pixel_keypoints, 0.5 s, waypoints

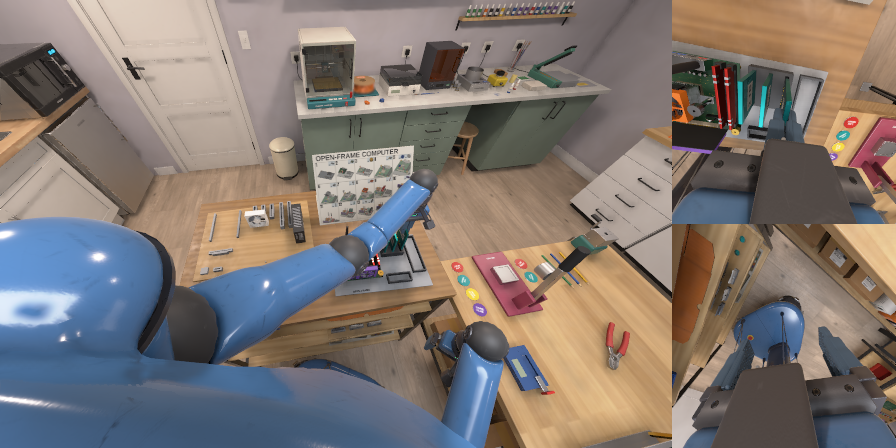R 317 384 649, 0 62 79, 82 45 -36, 94. L 251 17 819, 0 61 79, 99 -9 7, 6. Base. Head 20 52. Camera 1644, 0 -61 -79

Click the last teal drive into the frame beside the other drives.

R626685500 L575476510569507509565508510 B500500500 E499500
